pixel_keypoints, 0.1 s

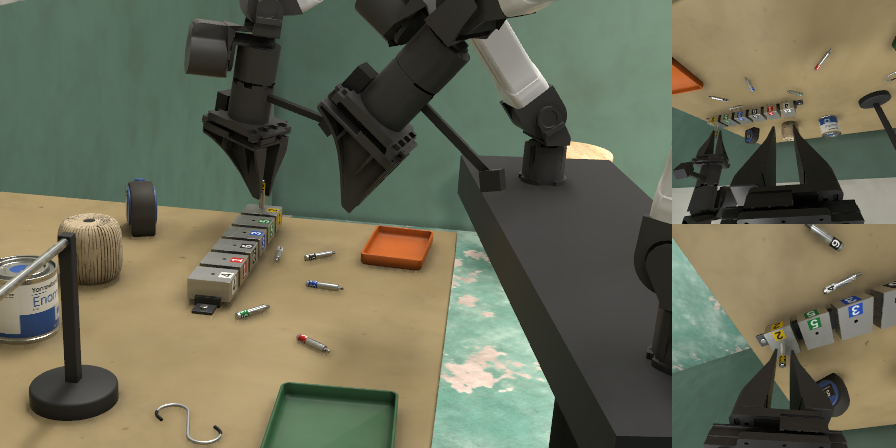R -102 -48 1374, -19 89 41, -59 23 -77, 18. L 21 -27 1073, -63 64 44, -33 29 -90, 23. Camera 461, 4 -95 -32

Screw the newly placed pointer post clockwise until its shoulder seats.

R443322506429440502423452498 L593347500
